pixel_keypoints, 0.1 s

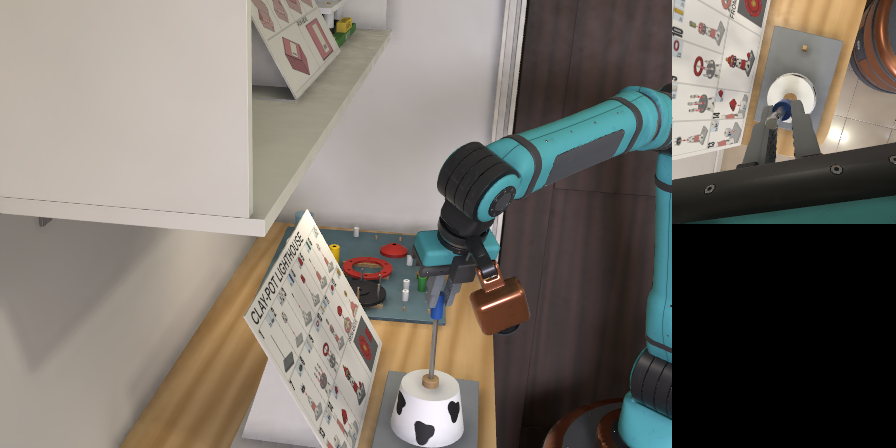R 154 108 1221, -14 73 67, 96 -7 27, 16. Camera 1557, 3 -93 -37

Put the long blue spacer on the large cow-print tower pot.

R619562513594646514606644511
